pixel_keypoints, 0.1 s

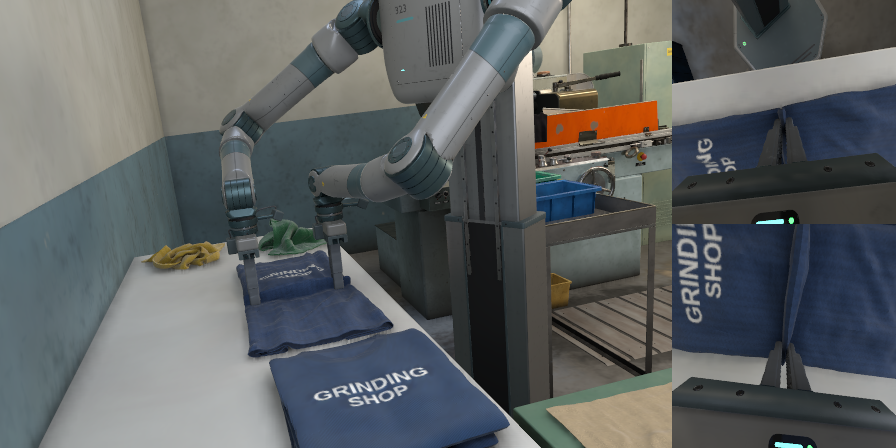R -198 181 1286, 11 97 22, 23 20 -95, 9. L 4 148 1329, 11 97 23, 23 20 -95, 8. Base. Camera 1287, -11 -97 -23

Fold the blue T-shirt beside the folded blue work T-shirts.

R411541501419609498419614504 L495520501502590503500585498
